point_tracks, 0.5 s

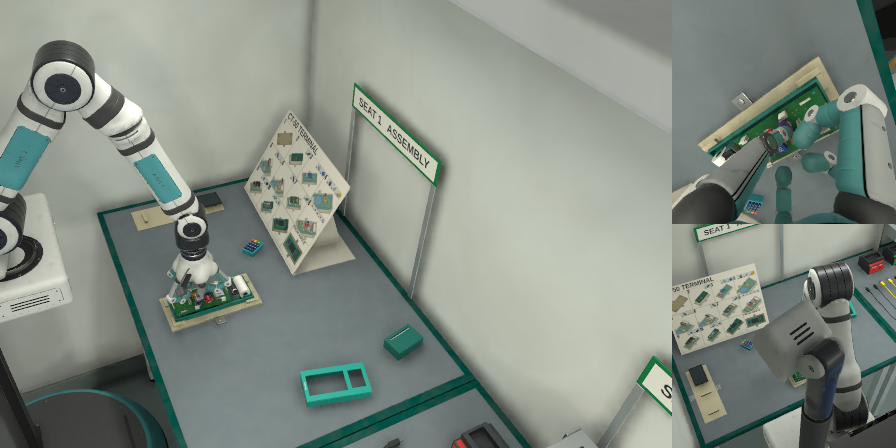R -342 182 1517, -7 77 64, -47 -59 66, 22, tips 0 2 146, 26 -8 109, 16 22 109, -16 22 109, -26 -8 108. Base. Camera 1182, 7 -77 -64
0: (193.7, 261.0, 1.440)
1: (199.9, 301.8, 1.503)
2: (194.6, 290.5, 1.531)
3: (0.000, 0.002, 0.146)
4: (0.026, -0.008, 0.109)
5: (0.016, 0.022, 0.109)
6: (-0.016, 0.022, 0.109)
7: (-0.026, -0.008, 0.108)
base: (0.000, 0.000, 0.000)

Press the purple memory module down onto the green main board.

0: (194.0, 268.0, 1.451)
1: (199.4, 306.7, 1.518)
2: (195.5, 298.3, 1.538)
3: (0.000, 0.000, 0.146)
